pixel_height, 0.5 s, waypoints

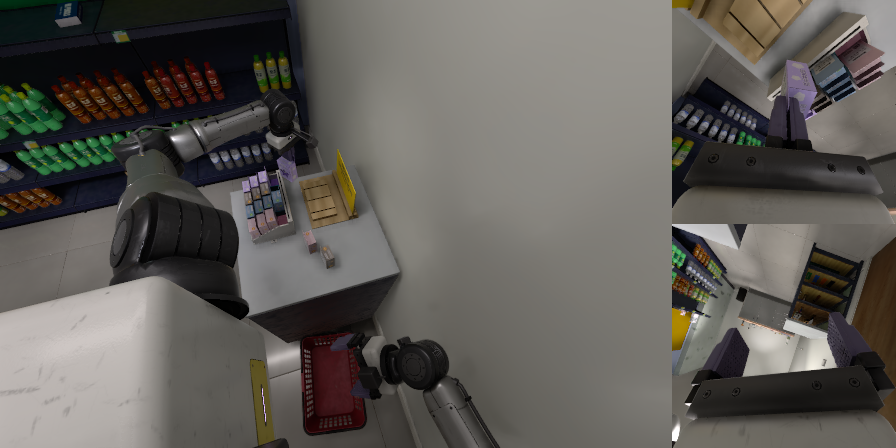R 29 653 16, -74 68 -1, 41 44 -80, 94. L -155 630 618, 0 100 0, -61 0 -79, 1. Base. Head 74 60. Camera 895, 0 87 50, 100 0 0

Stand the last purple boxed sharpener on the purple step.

R348365241 L270144269500560500503 B500500500
